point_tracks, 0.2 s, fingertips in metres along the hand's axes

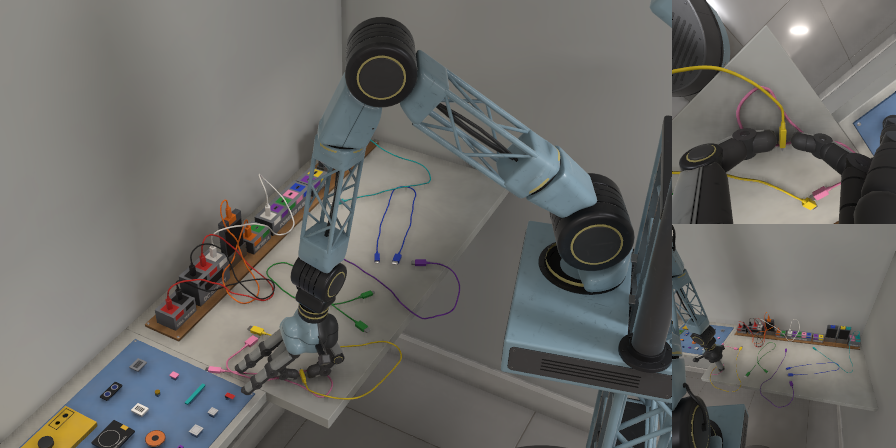R -70 315 1977, -13 79 60, -95 7 -30, 17, tips 0 -21 158, 30 124 157, 0 19 160, -30 125 157. Base. Camera 2290, -2 -79 -61
0: (308.2, 332.9, 1.906)
1: (309.9, 373.4, 1.983)
2: (292.9, 375.4, 1.972)
3 thumb: (0.000, -0.021, 0.158)
4 index: (0.030, 0.124, 0.157)
5 middle: (0.000, 0.019, 0.160)
6 ring: (-0.030, 0.125, 0.157)
base: (0.000, 0.000, 0.000)

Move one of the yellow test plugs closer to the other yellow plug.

0: (307.9, 333.2, 1.906)
1: (309.4, 373.6, 1.983)
2: (292.8, 375.6, 1.973)
3 thumb: (0.000, -0.020, 0.158)
4 index: (0.030, 0.125, 0.157)
5 middle: (0.000, 0.018, 0.160)
